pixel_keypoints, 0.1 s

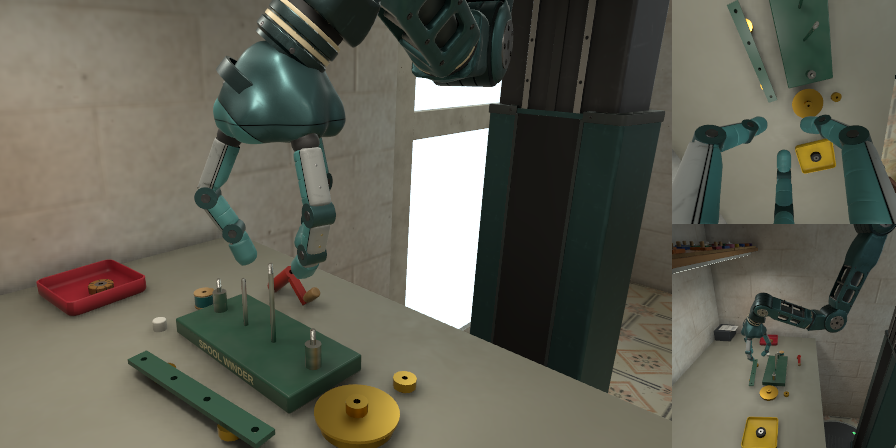R -43 19 418, 0 95 31, 100 -1 3, 46, tips 0 -31 152, 27 15 152, -27 15 153. Base. Camera 340, 0 -95 -31

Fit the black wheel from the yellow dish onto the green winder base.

R506374448469603442544594462t500501500i499500500m499500500 B500500500
